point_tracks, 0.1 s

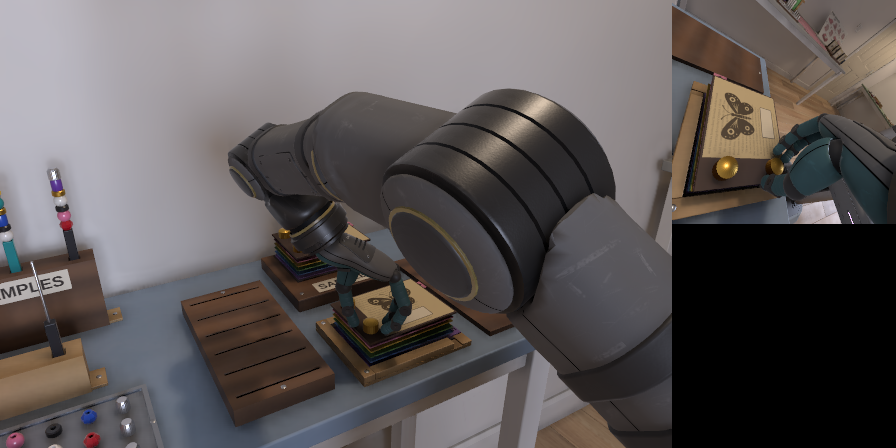R 40 110 591, 2 92 40, 98 6 -20, 25, tips 13 20 105, 20 58 105, 5 58 105. Base. Camera 399, -2 -92 -40
0: (370.1, 223.6, 0.543)
1: (350.3, 316.8, 0.596)
2: (389.1, 320.8, 0.587)
3: (0.013, 0.020, 0.105)
4: (0.020, 0.058, 0.105)
5: (0.005, 0.058, 0.105)
base: (0.000, 0.000, 0.000)

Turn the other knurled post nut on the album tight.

0: (370.2, 223.6, 0.542)
1: (351.3, 322.7, 0.584)
2: (387.7, 314.9, 0.596)
3: (0.013, 0.019, 0.105)
4: (0.020, 0.057, 0.105)
